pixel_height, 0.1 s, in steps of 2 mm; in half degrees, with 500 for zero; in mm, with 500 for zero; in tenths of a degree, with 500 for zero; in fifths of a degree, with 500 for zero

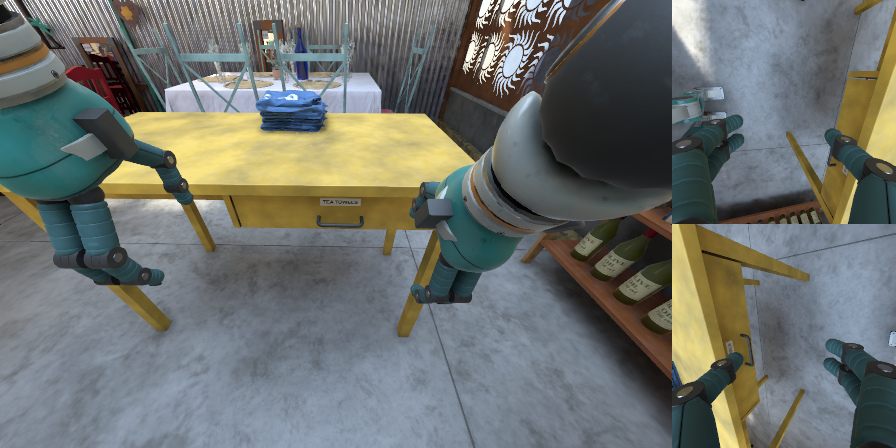R 114 215 206, -2 87 50, 0 50 -87, 90, tips 0 -54 146, 12 53 147, -12 52 147. L -194 166 188, -1 97 23, 0 -23 97, 90, tips 0 54 145, 12 -52 147, -12 -53 147. Base. Head 0 40. Camera 1049, 0 64 77, 100 0 0

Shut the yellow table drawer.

R446241428489500500501t500500500i500500500m500500500 L163230441504500500499t500500501i500500500m500500500 B500500500 E500499
